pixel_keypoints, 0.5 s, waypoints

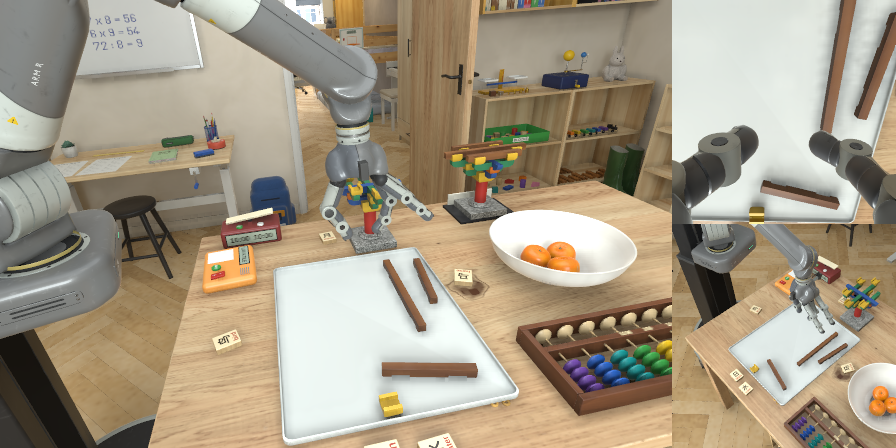R 51 5 778, 12 88 46, 97 -19 13, 38, tips 0 -32 176, 30 124 157, 0 30 178, -30 125 157. Base. Camera 552, -7 -89 -45

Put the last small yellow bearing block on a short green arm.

R534538316522634329558622332t500500500i500500500m500500500r500500500 B500500500
